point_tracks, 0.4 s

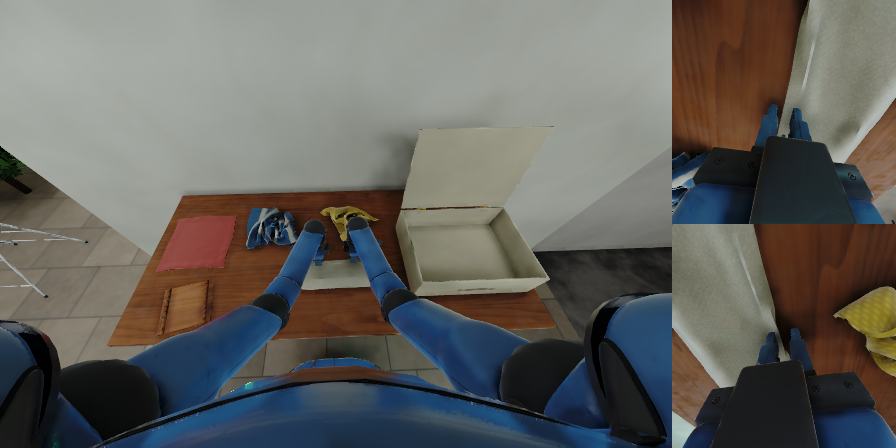R 75 144 965, 0 60 80, -4 -80 60, 20. L -73 155 957, 0 60 80, 4 80 -60, 20. Base. Camera 874, 0 -60 -80
0: (354.3, 241.6, 0.870)
1: (352.7, 260.7, 0.953)
2: (351.9, 252.4, 0.978)
10: (315.8, 244.6, 0.861)
11: (317.8, 263.5, 0.945)
12: (317.8, 255.0, 0.970)
base: (0.000, 0.000, 0.000)

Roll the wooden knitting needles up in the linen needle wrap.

0: (354.2, 241.4, 0.874)
1: (352.6, 260.4, 0.958)
2: (351.8, 252.2, 0.982)
10: (315.9, 244.4, 0.864)
11: (317.9, 263.3, 0.949)
12: (317.9, 254.8, 0.973)
